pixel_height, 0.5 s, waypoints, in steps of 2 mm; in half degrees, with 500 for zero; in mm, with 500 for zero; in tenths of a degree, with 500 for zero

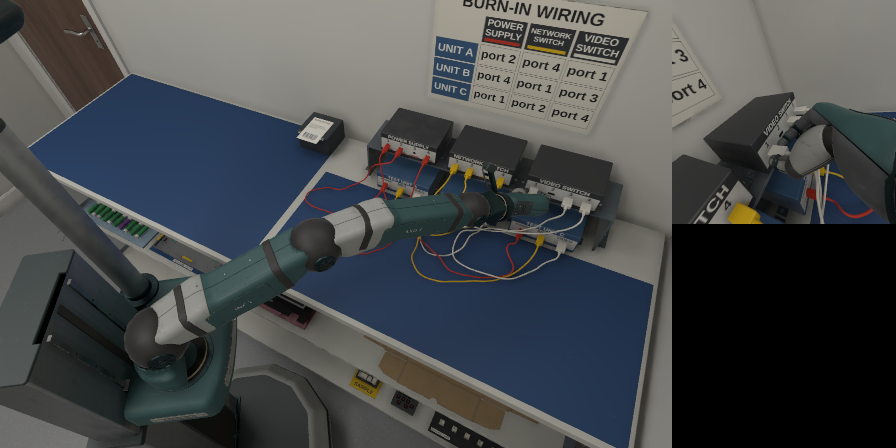R 404 800 689, 38 51 77, 90 0 -44, 7, tips 15 33 124, 16 64 126, 6 45 63. Base. Camera 1819, -8 78 62, 100 10 0

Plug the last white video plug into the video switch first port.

R531190516500501500507t500495500i500505500m500499502
